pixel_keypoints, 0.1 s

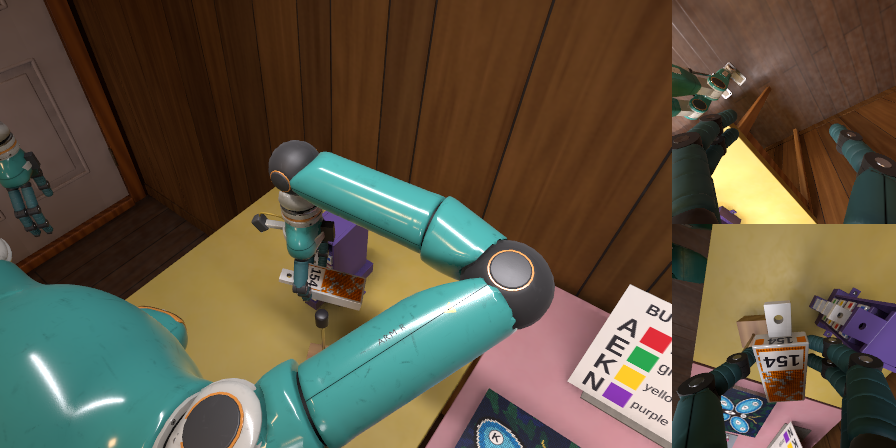R -42 89 777, 5 70 71, 20 -71 68, 50, tips 0 -36 145, 12 30 146, -12 31 146. L -606 -32 951, 5 69 72, -31 -68 67, 102, tips 0 60 146, 12 -59 147, -12 -59 147. Base. Camera 832, 0 -69 -72

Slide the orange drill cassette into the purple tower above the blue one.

R450512510463601517461563504t500529491i500477494m500477494 L177409500212447502206508498t500500500i500500500m500500500 B500500500
